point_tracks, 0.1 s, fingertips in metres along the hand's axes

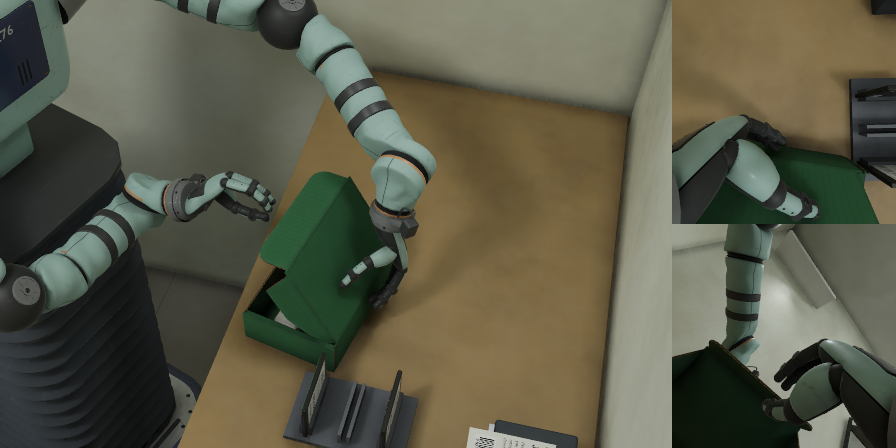R -105 -22 1400, 90 44 -1, 26 -55 -80, 22, tips 13 22 105, 18 56 105, 3 56 106. L 39 100 1415, -66 74 11, -56 -39 -73, 70, tips 12 2 105, 18 -81 105, 3 -81 105. Base. Camera 1211, 0 -66 -75
0: (189.7, 172.0, 1.402)
1: (260.5, 215.8, 1.417)
2: (266.1, 199.8, 1.384)
3 thumb: (0.013, 0.022, 0.105)
4 index: (0.018, 0.056, 0.105)
5 middle: (0.003, 0.056, 0.106)
10: (415.7, 230.5, 1.402)
11: (344.6, 280.3, 1.382)
12: (377.6, 301.0, 1.448)
13 thumb: (0.012, 0.002, 0.105)
14 index: (0.018, -0.081, 0.105)
15 middle: (0.003, -0.081, 0.105)
base: (0.000, 0.000, 0.000)

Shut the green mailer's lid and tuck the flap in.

0: (191.9, 172.2, 1.408)
1: (263.8, 213.7, 1.416)
2: (267.8, 196.6, 1.383)
4 index: (0.018, 0.057, 0.106)
10: (415.6, 230.6, 1.402)
11: (344.5, 280.4, 1.382)
12: (377.5, 301.0, 1.448)
13 thumb: (0.013, 0.001, 0.105)
